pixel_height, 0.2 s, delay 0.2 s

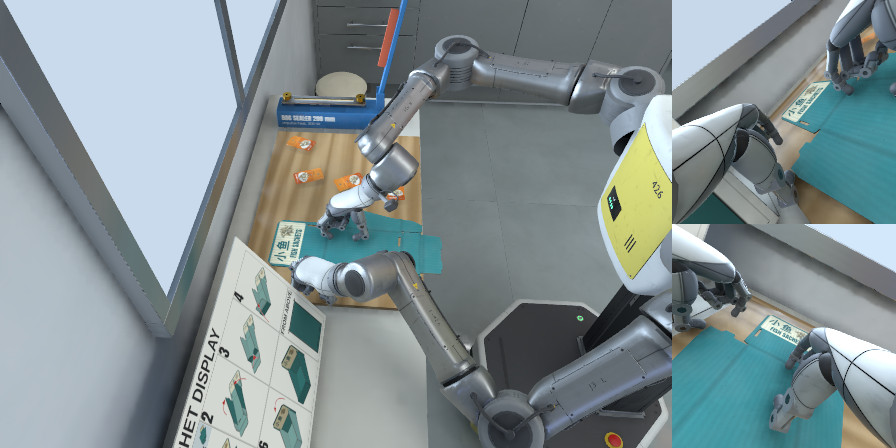R -9 914 729, -6 98 -20, -99 -3 12, 28, tips 15 20 121, 17 81 124, 7 47 80, -11 43 72. L -80 912 587, -18 98 11, 83 21 -52, 27, tips 15 -20 122, 17 -81 123, 7 -47 81, -11 -43 71. Base. Camera 932, -2 76 65, 100 3 0

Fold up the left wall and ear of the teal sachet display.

R342240011500500500499t500501502i500501500m500500500r500500500 L310285027500500500501t500500500i500500500m500500500r500500500 B500500500
